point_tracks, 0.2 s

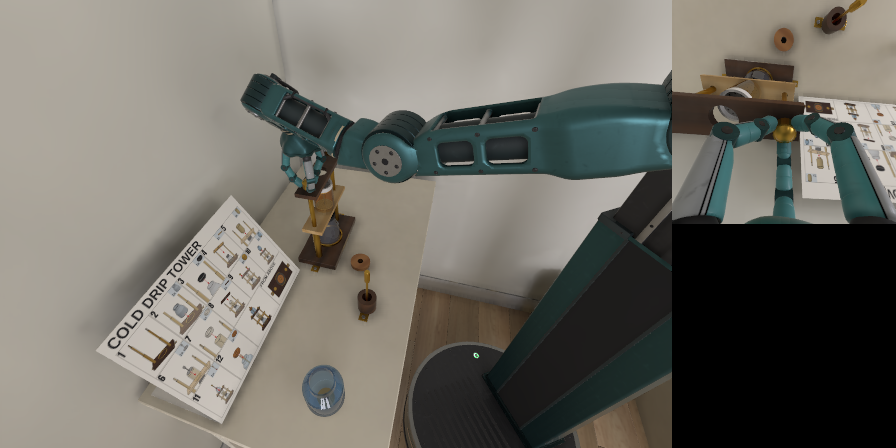R -68 -102 766, 7 71 70, -68 54 -49, 21, tips 0 -18 152, 17 10 152, -17 10 152. Base. Camera 1474, -7 -71 -70
0: (299.9, 136.5, 0.682)
1: (313.0, 177.2, 0.776)
2: (300.8, 185.1, 0.756)
3: (0.000, -0.018, 0.152)
4: (0.017, 0.010, 0.152)
5: (-0.017, 0.010, 0.152)
base: (0.000, 0.000, 0.000)

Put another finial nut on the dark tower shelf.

0: (298.7, 137.0, 0.684)
1: (310.7, 179.1, 0.773)
2: (301.5, 183.8, 0.762)
3: (0.000, -0.016, 0.151)
4: (0.015, 0.009, 0.151)
5: (-0.015, 0.008, 0.151)
